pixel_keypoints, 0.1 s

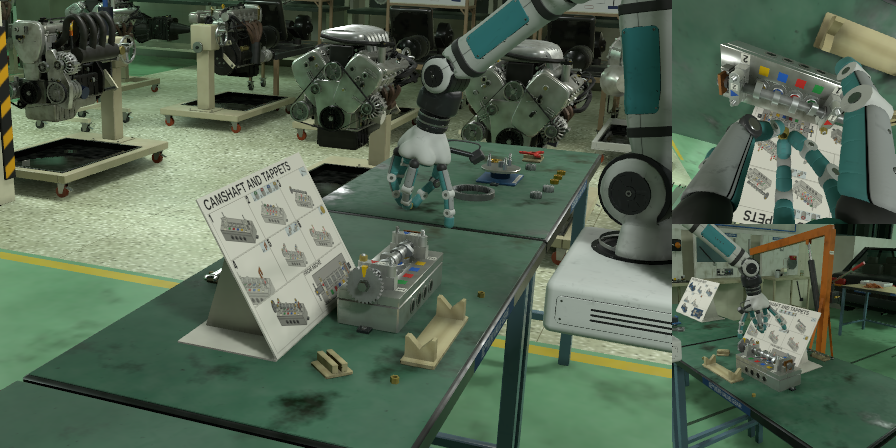R 140 -44 1772, -22 89 41, -84 4 -54, 9, tips 0 -13 146, 89 -29 145, 7 10 146, -8 10 146, -89 -29 145. Base. Camera 674, 3 -96 -29

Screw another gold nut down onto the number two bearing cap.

R590370515579456513574459513t500509495i501500500m495495496r506493495l500500500
